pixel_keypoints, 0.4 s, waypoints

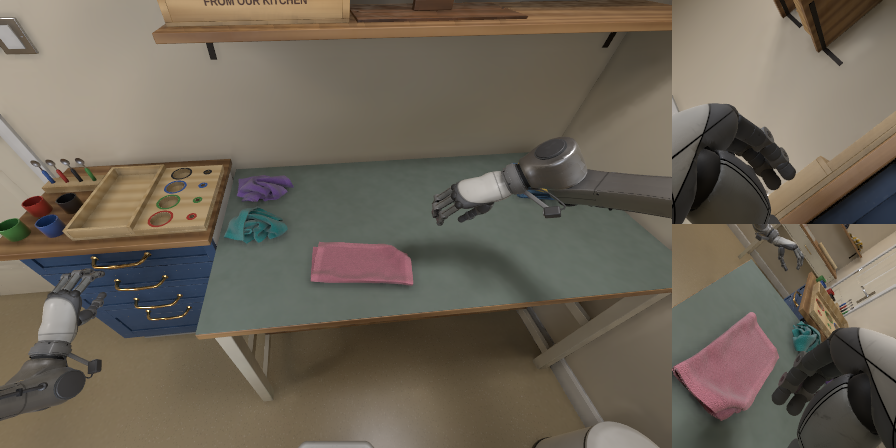R 286 -13 693, -14 46 88, -99 -3 -15, 42, tips 14 21 134, 25 80 135, 7 80 135, -11 80 131. L -602 158 713, -10 -33 94, -1 94 33, 44, tips 14 -21 134, 25 -81 135, 7 -81 135, -11 -82 131. Base. Head 0 46. Camera 1443, 0 -69 -72

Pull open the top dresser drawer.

R643451501625491501602490501t500500500i500500500m500500500r500500500 L238635565272602549263577548t500500500i500499500m500500500r500500500 B500500500
